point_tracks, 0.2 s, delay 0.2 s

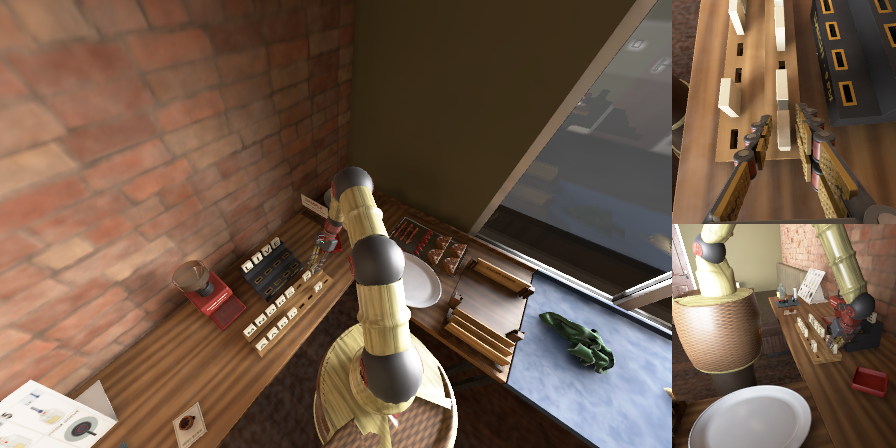R -108 211 1097, -40 86 30, -75 -50 43, 29. Base. Camera 1046, 0 -65 -76
0: (322.4, 245.6, 1.061)
1: (316.5, 268.9, 1.087)
2: (309.4, 263.1, 1.107)
base: (0.000, 0.000, 0.000)

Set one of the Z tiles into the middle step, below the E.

0: (322.4, 245.6, 1.061)
1: (314.3, 267.2, 1.093)
2: (311.4, 264.8, 1.101)
